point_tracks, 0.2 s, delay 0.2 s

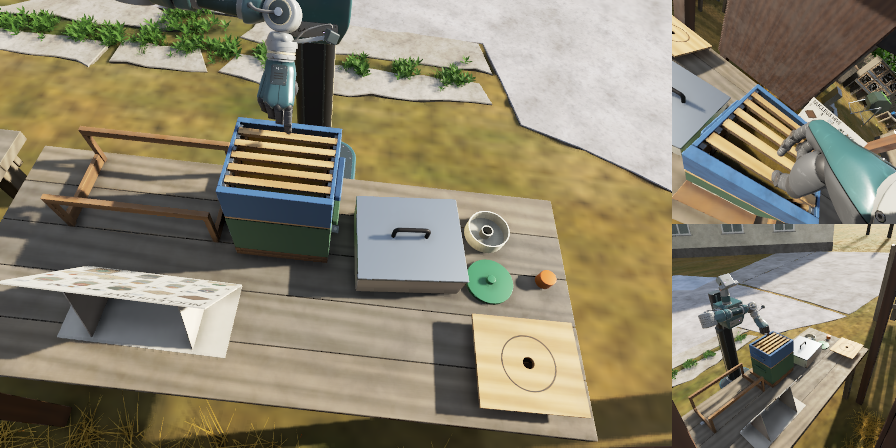R -111 -232 932, -5 50 87, -10 86 -50, 11, tips 15 30 125, 21 67 126, 7 45 62, -11 43 56, -22 42 51. Base. Camera 1052, 5 -49 -87
0: (283.1, 79.3, 0.828)
1: (287.5, 116.5, 0.940)
2: (285.3, 126.4, 0.924)
3: (0.015, 0.030, 0.125)
4: (0.021, 0.067, 0.126)
5: (0.007, 0.045, 0.062)
6: (-0.011, 0.043, 0.056)
7: (-0.022, 0.042, 0.051)
base: (0.000, 0.000, 0.000)

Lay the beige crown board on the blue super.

0: (284.2, 80.8, 0.828)
1: (288.3, 117.7, 0.940)
2: (286.2, 127.7, 0.924)
3: (0.015, 0.030, 0.124)
4: (0.020, 0.067, 0.126)
6: (-0.011, 0.043, 0.055)
7: (-0.021, 0.041, 0.051)
base: (0.043, 0.040, 0.088)
